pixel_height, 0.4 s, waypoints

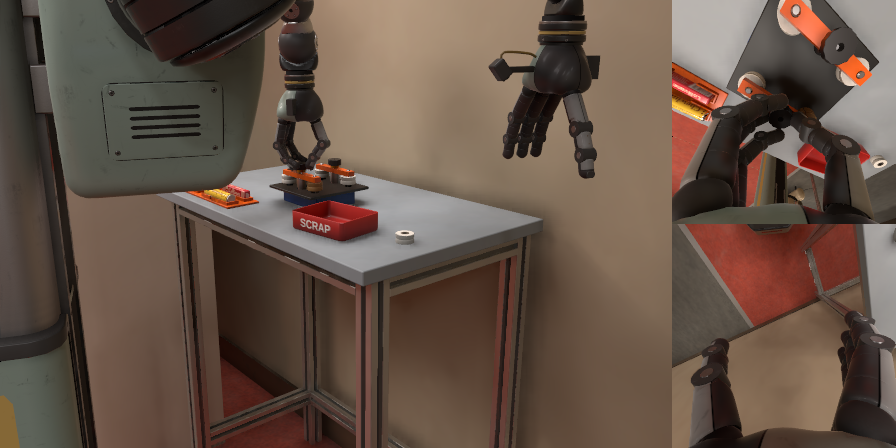R 292 170 903, 0 100 0, -29 0 96, 126, tips 0 -75 145, 23 74 147, 0 74 147, -23 74 147. L -70 261 1342, 1 100 0, 94 -1 -35, 21, tips 0 16 143, 23 -5 141, 0 -23 147, -23 -5 141. Base. Camera 353, 0 28 96, 100 1 0

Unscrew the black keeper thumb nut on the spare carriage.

R550154183500500500500 L300161092499397501485t500481492i500498502m500519494r500498502 B500500500
